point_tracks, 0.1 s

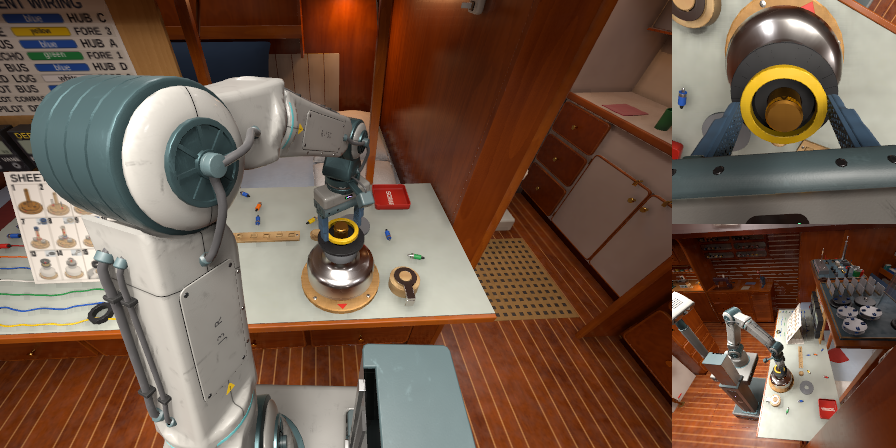R 13 9 657, 0 72 69, -85 37 -39, 79. Base. Head -89 43. Camera 653, 0 -73 -68
0: (341.2, 184.2, 0.574)
1: (357.9, 219.0, 0.676)
2: (322.0, 234.9, 0.638)
base: (0.000, 0.000, 0.000)
head: (-1.550, 0.752)

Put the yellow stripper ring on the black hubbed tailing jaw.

0: (340.8, 185.5, 0.576)
1: (355.7, 220.7, 0.676)
2: (323.5, 235.0, 0.642)
